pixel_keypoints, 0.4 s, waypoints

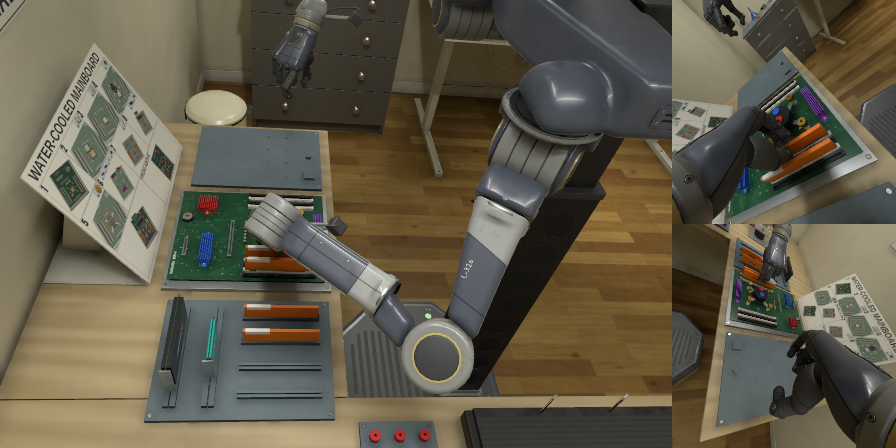R -90 -301 1203, -10 69 72, -44 61 -66, 32, tips 15 15 109, 16 80 109, 6 44 74, -10 40 66, -21 39 60. L -108 47 1011, -12 66 75, 6 75 -65, 0, tips 15 -41 124, 24 -55 125, 6 -55 126, -10 -43 56, -22 -42 51. Base. Camera 825, 10 -69 -72

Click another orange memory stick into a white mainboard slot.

R463230500466295502453312498t500500500i500500500m500500500r500500500l500500500 L446475503t509450462i493528484m497529480r500501500l500500500 B500500500
